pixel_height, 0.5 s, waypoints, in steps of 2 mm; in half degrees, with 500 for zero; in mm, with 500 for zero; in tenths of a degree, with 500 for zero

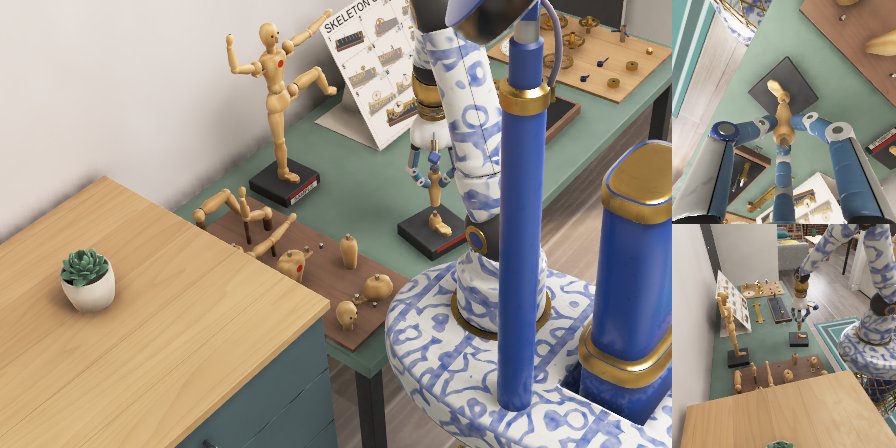R 91 1233 1535, -1 100 0, -83 0 56, 17, tips 0 -17 146, 15 8 146, -14 8 145. Base. Camera 2121, -5 65 75, 100 8 0

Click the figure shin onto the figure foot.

R434184436501499501485t500509496i488492494m511494494
